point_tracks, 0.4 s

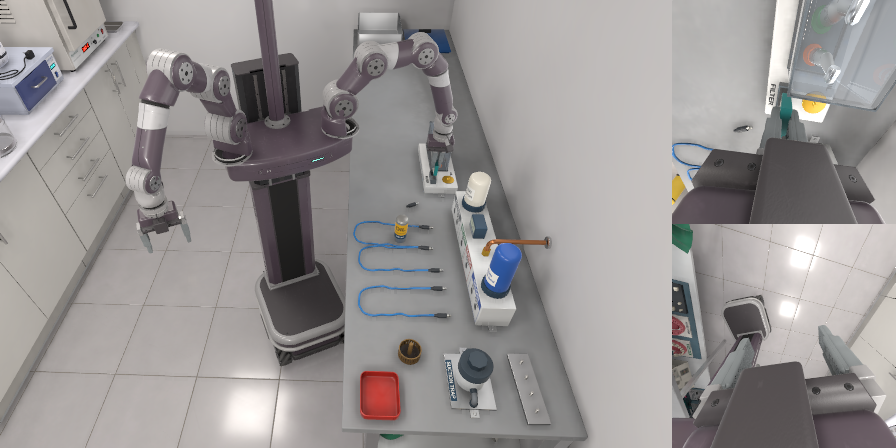R -467 49 1250, 1 70 71, -93 27 -26, 94. L 393 -237 1754, 0 70 71, 100 4 -3, 13. Base. Camera 1197, -1 -71 -71
0: (155.3, 209.4, 1.165)
1: (188.6, 234.9, 1.265)
2: (146.8, 246.5, 1.236)
10: (440.4, 136.7, 1.669)
11: (439.3, 162.6, 1.754)
12: (431.0, 162.3, 1.755)
base: (0.000, 0.000, 0.000)

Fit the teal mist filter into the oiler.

0: (155.2, 209.3, 1.166)
1: (188.4, 234.8, 1.265)
2: (146.7, 246.4, 1.236)
10: (439.8, 138.9, 1.676)
11: (437.3, 164.5, 1.761)
12: (432.2, 164.3, 1.762)
